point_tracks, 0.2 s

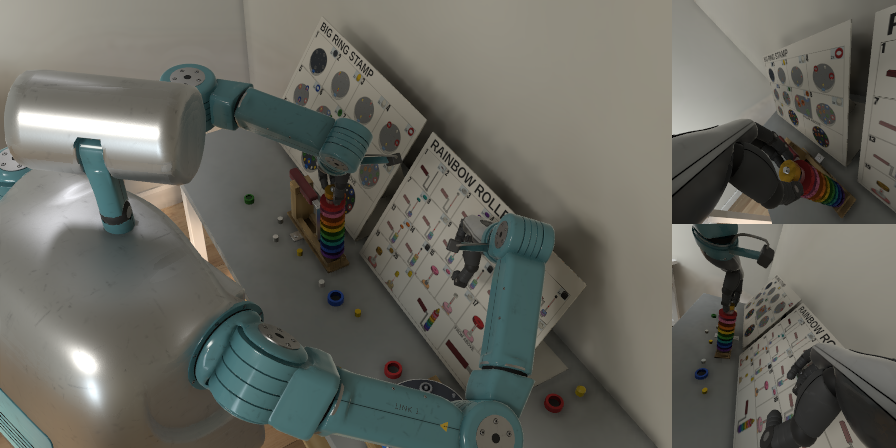R 201 67 1288, -31 63 71, 11 -72 69, 32, tips 16 14 109, 15 80 109, 7 44 74. L -5 -63 1417, -1 70 72, 32 68 -66, 30, tips 15 -24 124, 24 -69 125, 7 -69 125. Base. Camera 1975, 1 -69 -72
0: (486.7, 217.5, 1.202)
1: (454.2, 274.6, 1.270)
2: (454.4, 251.2, 1.306)
3: (0.016, 0.014, 0.109)
4: (0.015, 0.080, 0.109)
5: (0.007, 0.044, 0.074)
10: (332.7, 139.0, 1.331)
11: (336.4, 198.1, 1.400)
12: (327.9, 180.6, 1.433)
13: (0.015, -0.024, 0.124)
14: (0.024, -0.069, 0.125)
15: (0.007, -0.069, 0.125)
base: (0.000, 0.000, 0.000)

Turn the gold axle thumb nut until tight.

0: (486.6, 217.4, 1.203)
1: (454.0, 274.6, 1.270)
2: (454.2, 251.1, 1.306)
3: (0.016, 0.014, 0.108)
4: (0.016, 0.080, 0.109)
10: (332.5, 138.0, 1.330)
11: (341.3, 194.9, 1.405)
12: (322.2, 182.1, 1.428)
13: (0.015, -0.025, 0.124)
14: (0.024, -0.068, 0.125)
